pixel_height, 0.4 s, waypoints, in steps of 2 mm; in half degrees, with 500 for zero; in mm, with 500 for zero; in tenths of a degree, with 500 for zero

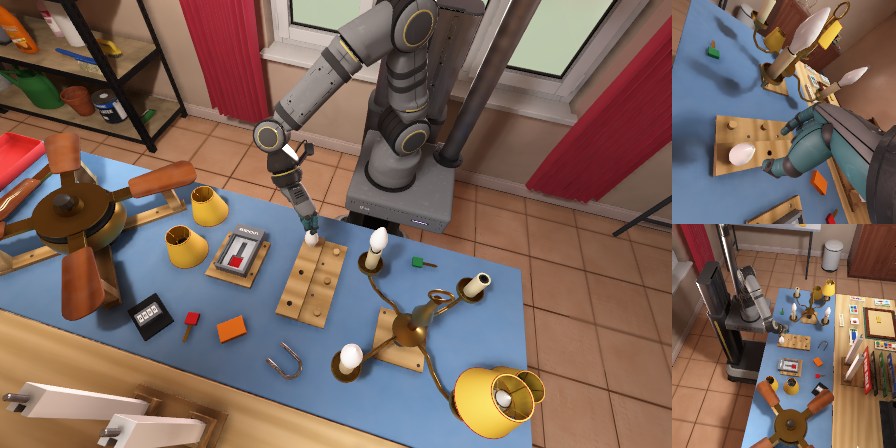R -33 606 401, 1 100 2, 51 1 -86, 28, tips 13 12 104, 13 67 105, 6 37 62. Base. Camera 1511, 5 83 55, 100 -6 0

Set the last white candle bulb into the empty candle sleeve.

R311231422498501502499t500500500i500500500m500500500 B500500500
